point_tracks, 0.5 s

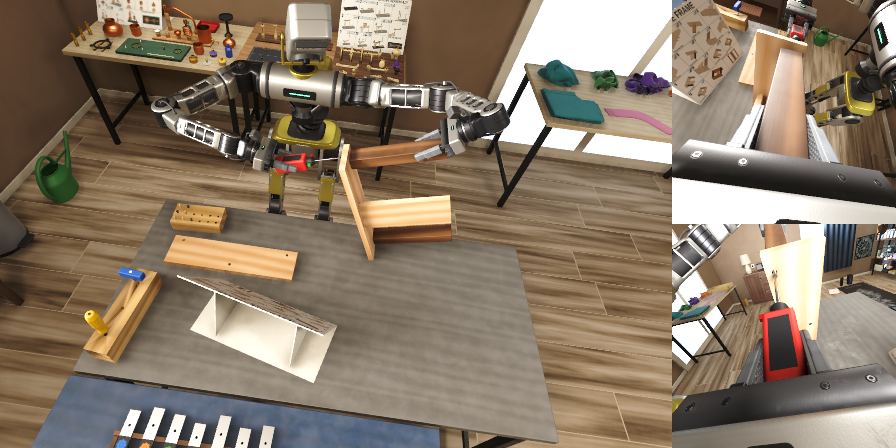R -131 -194 1201, 96 27 11, -14 76 -64, 42. L 239 -213 1073, -80 27 53, 13 -79 60, 52. Base. Camera 1921, 8 -62 -78
0: (257.1, 151.2, 1.188)
1: (296.0, 155.9, 1.221)
2: (291.9, 168.6, 1.181)
10: (460.1, 131.2, 1.009)
11: (418.9, 140.0, 1.095)
12: (418.9, 156.8, 1.052)
base: (0.000, 0.000, 0.000)

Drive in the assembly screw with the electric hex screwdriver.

0: (259.7, 150.4, 1.186)
1: (298.3, 155.7, 1.215)
2: (295.0, 166.6, 1.183)
10: (458.4, 130.3, 1.009)
11: (417.4, 140.6, 1.091)
12: (417.2, 154.6, 1.053)
